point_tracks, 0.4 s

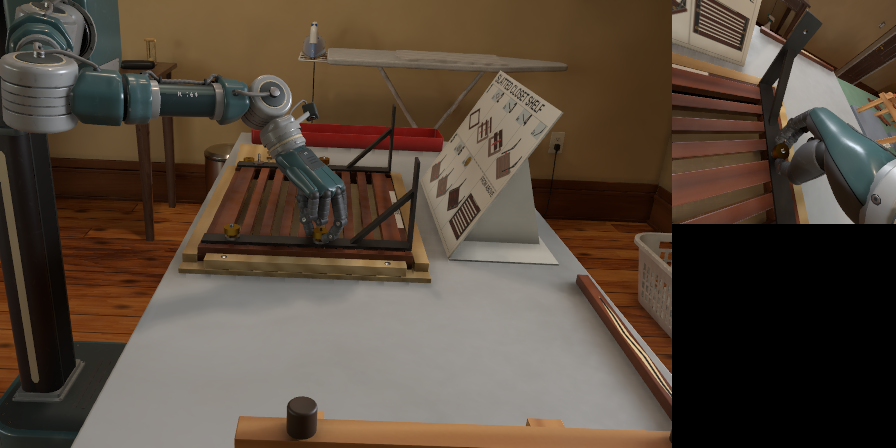R -26 11 1044, -5 92 38, 84 24 -49, 17, tips 10 31 123, 24 62 125, 6 64 125, -10 40 63, -21 39 57. Base. Camera 464, 5 -93 -38
0: (321.8, 158.6, 0.998)
1: (309.7, 226.8, 1.053)
2: (328.3, 232.4, 1.035)
3: (0.010, 0.031, 0.123)
4: (0.024, 0.062, 0.125)
5: (0.006, 0.064, 0.125)
6: (-0.010, 0.040, 0.063)
7: (-0.021, 0.039, 0.057)
base: (0.000, 0.000, 0.000)

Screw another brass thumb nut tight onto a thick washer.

0: (321.9, 158.2, 0.999)
1: (316.5, 226.8, 1.053)
2: (322.0, 231.3, 1.036)
3: (0.020, 0.056, 0.114)
4: (0.021, 0.051, 0.121)
5: (0.006, 0.050, 0.119)
6: (-0.010, 0.040, 0.059)
7: (-0.021, 0.040, 0.053)
